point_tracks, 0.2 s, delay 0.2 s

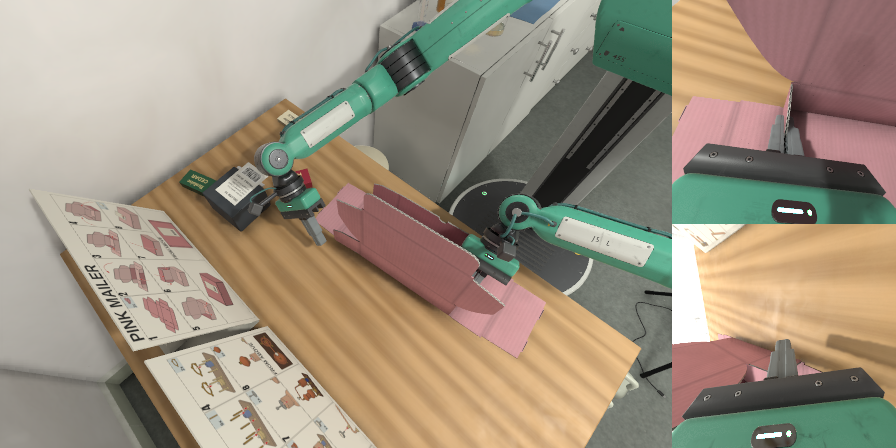R -38 36 796, 45 83 34, -64 3 77, 0. L 271 152 740, -42 84 33, -78 -52 35, 2. Base. Camera 770, -6 -49 -87
0: (293.2, 194.2, 0.755)
1: (321.2, 238.4, 0.789)
2: (316.0, 238.3, 0.804)
10: (493.0, 248.0, 0.700)
11: (456.3, 290.7, 0.743)
12: (465.7, 296.9, 0.736)
base: (0.000, 0.000, 0.000)

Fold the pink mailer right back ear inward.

0: (319.3, 184.2, 0.794)
1: (343.1, 227.6, 0.829)
2: (337.6, 227.6, 0.844)
10: (491.3, 250.2, 0.710)
11: (455.7, 292.6, 0.752)
12: (464.0, 298.0, 0.745)
